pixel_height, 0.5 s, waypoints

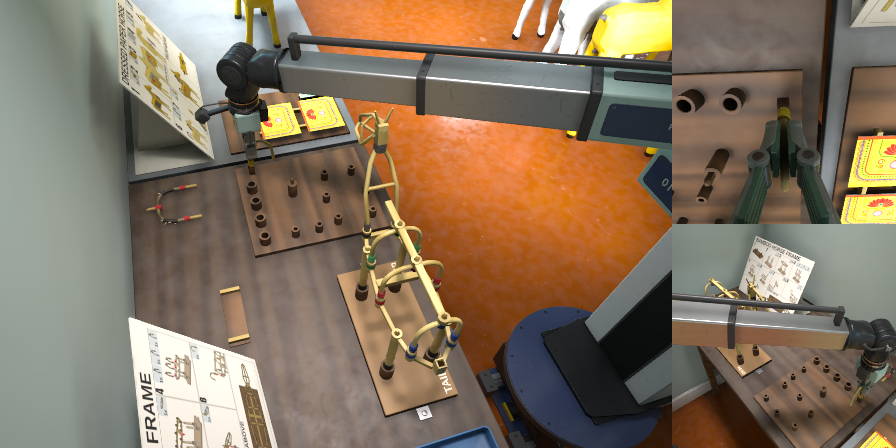R -179 810 853, -1 100 0, -29 -1 96, 6. Base. Camera 884, 2 79 62, 100 -3 0

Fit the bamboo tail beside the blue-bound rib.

R251133137500508500494
